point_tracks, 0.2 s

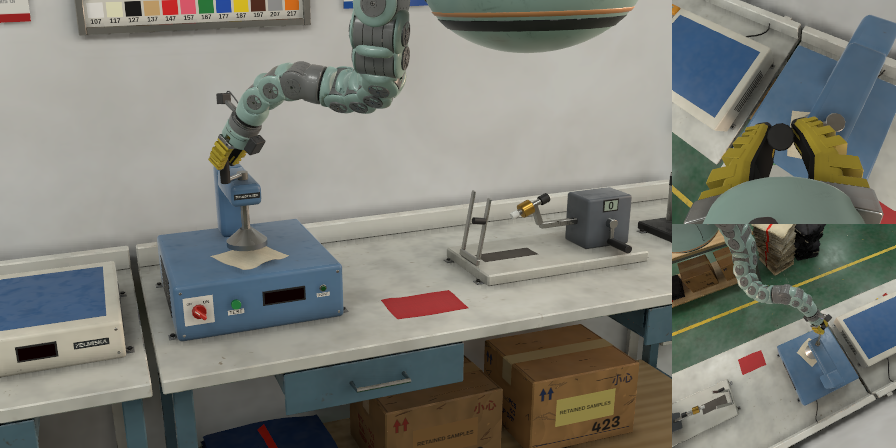R -242 -140 1652, -48 65 59, 57 -28 77, 19. Camera 1520, -3 -96 -29
0: (246.5, 118.3, 1.582)
1: (217.6, 160.6, 1.637)
2: (229.8, 156.8, 1.667)

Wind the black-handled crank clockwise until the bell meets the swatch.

0: (234.5, 116.7, 1.601)
1: (208.1, 157.4, 1.662)
2: (215.6, 155.2, 1.680)
